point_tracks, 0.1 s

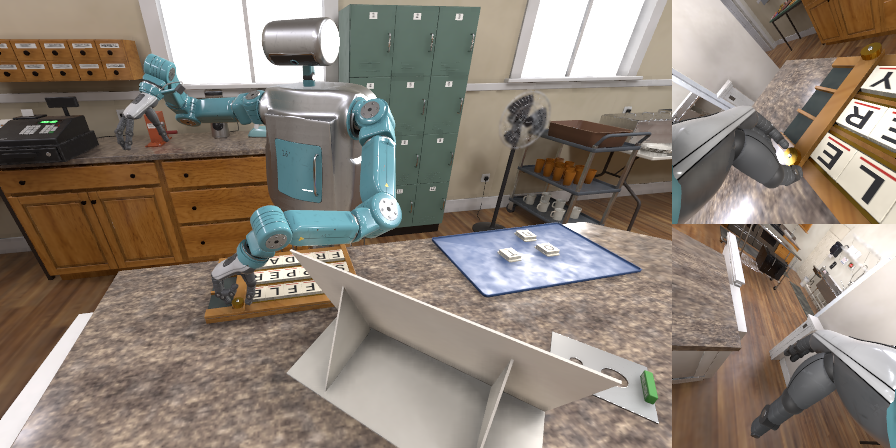R -577 -251 942, 0 88 48, -57 39 -72, 96, tips 15 -12 123, 21 106 124, 4 106 125. L -224 171 703, 1 88 47, 100 2 -7, 19, tips 16 -23 124, 15 -71 126, 6 -43 74. Base. Camera 542, -1 -88 -48
0: (133.6, 98.8, 0.885)
1: (164.4, 137.2, 0.984)
2: (125.8, 144.9, 0.900)
3: (0.015, -0.012, 0.123)
4: (0.021, 0.106, 0.124)
5: (0.004, 0.106, 0.125)
10: (227.1, 254.3, 0.647)
11: (244.8, 298.5, 0.702)
12: (228.2, 297.9, 0.705)
13: (0.016, -0.023, 0.124)
14: (0.015, -0.071, 0.126)
15: (0.006, -0.043, 0.074)
base: (0.000, 0.000, 0.000)

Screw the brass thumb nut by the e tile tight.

10: (227.4, 254.5, 0.646)
11: (245.1, 296.1, 0.709)
12: (227.6, 300.2, 0.697)
13: (0.015, -0.023, 0.124)
14: (0.015, -0.070, 0.125)
